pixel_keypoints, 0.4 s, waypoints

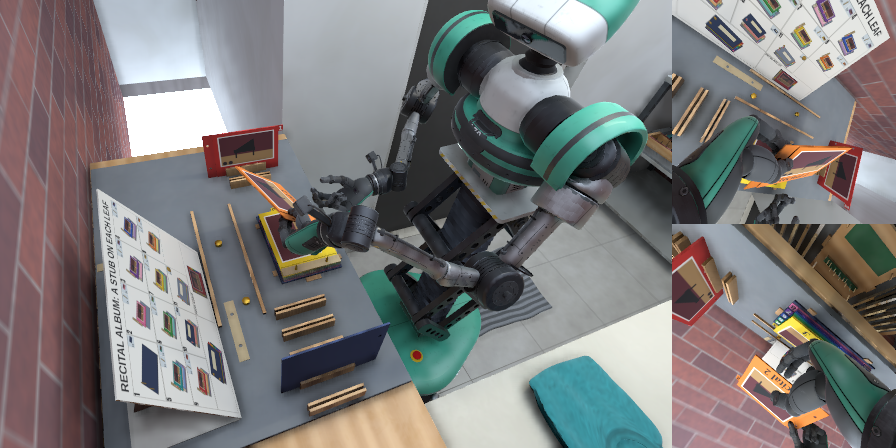R -40 -95 1062, -75 -14 -65, -55 68 48, 26, tips 15 26 125, 24 67 125, 6 67 125, -10 40 66, -21 39 60. L -97 -18 872, -33 -51 79, 59 -77 -25, 0, tips 14 -40 124, 22 -54 125, 6 -54 124, -10 -42 56, -22 -42 51. Base. Camera 868, 11 -66 -74

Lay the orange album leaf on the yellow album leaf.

R517456500489431498478454502t500500500i500500500m501500500r500500500l500500500 L449527507452466502446476507t504476489i498512495m499511495r500501501l501501501 B500500499
